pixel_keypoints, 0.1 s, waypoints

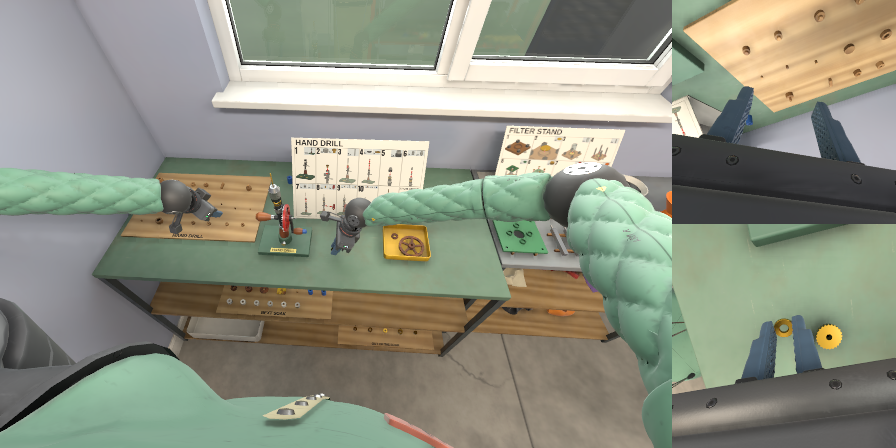R -5 85 1012, -35 56 75, 4 -79 61, 18. L -408 -54 957, 4 7 100, -79 -61 7, 60. Base. Camera 894, 0 -61 -79

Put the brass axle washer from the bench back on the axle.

R514506508490534496491524490 L355466501365463501384485501 B500500500
